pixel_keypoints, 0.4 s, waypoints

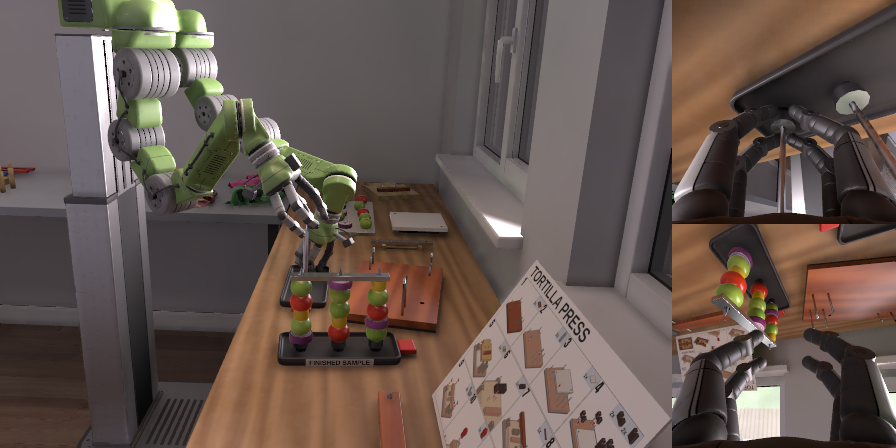R -50 -3 1169, 57 82 7, 28 -28 92, 44, tips 18 -30 147, 18 30 147, -18 30 146, -18 -30 147. L -69 110 1523, -31 83 45, -54 24 -81, 10, tips 20 12 145, 18 -14 146, -18 -8 144, -18 11 144. Base. Camera 585, 2 -96 -29

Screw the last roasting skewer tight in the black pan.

R441424500469503498481489503t500500500i500500500m500500500r500500500 L491500514474565494475556508t499510501i500491500m500484503r500511502 B500500500
